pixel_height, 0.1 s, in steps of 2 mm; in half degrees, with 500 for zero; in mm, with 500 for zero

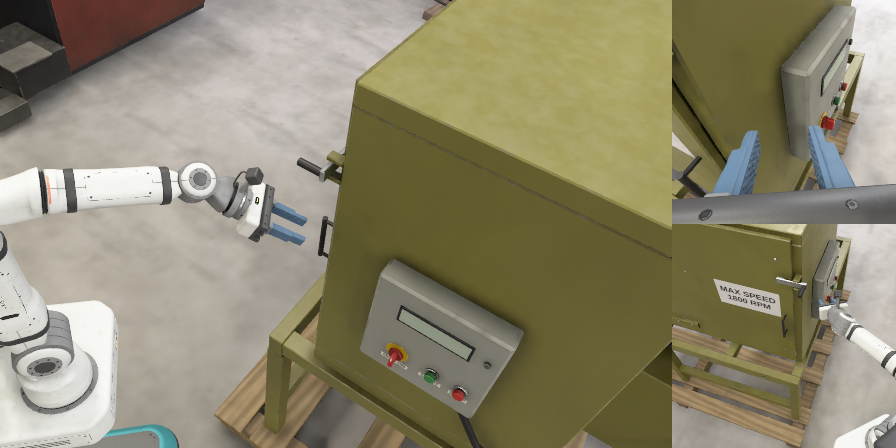R 20 867 774, 89 46 -2, -3 1 -100, 40. Camera 2291, 8 73 67, 99 -11 0

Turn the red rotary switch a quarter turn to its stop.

R310251693501487494500
